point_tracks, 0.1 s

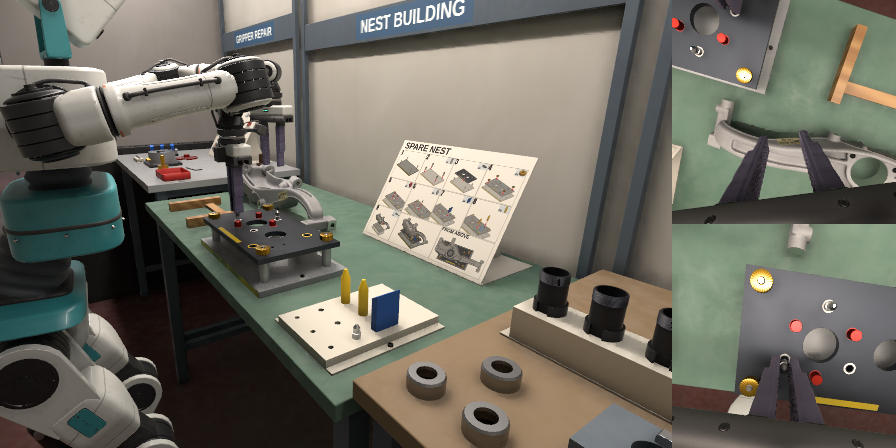R -259 -44 1108, 0 95 30, 55 25 -80, 13. L -191 -191 1296, 0 95 30, -85 -16 50, 44. Base. Camera 384, 0 -95 -30
0: (232.8, 160.4, 1.073)
1: (233.7, 204.9, 1.122)
2: (238.4, 207.6, 1.095)
10: (270.5, 120.2, 1.260)
11: (264.2, 159.7, 1.312)
12: (280.6, 161.4, 1.280)
base: (0.000, 0.000, 0.000)

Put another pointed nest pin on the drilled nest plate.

0: (232.9, 162.4, 1.074)
1: (234.7, 207.3, 1.117)
2: (237.6, 209.0, 1.102)
10: (270.5, 120.3, 1.260)
11: (264.3, 159.7, 1.312)
12: (280.6, 161.5, 1.280)
